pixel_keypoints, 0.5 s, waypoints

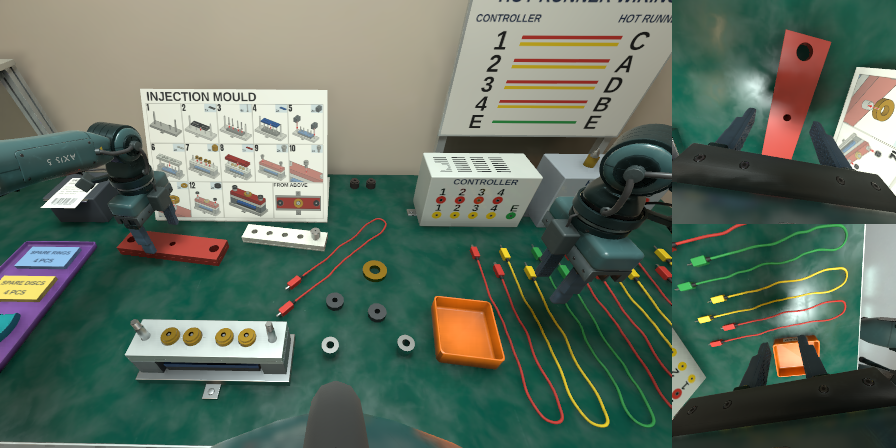R 323 87 472, 0 74 67, -1 67 -74, 38. L -366 19 665, -1 73 68, 15 -67 72, 76. Base. Head 0 43. Camera 527, 0 -73 -68

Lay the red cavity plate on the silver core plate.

R758496500705563500724610500 L317467558 B500500500
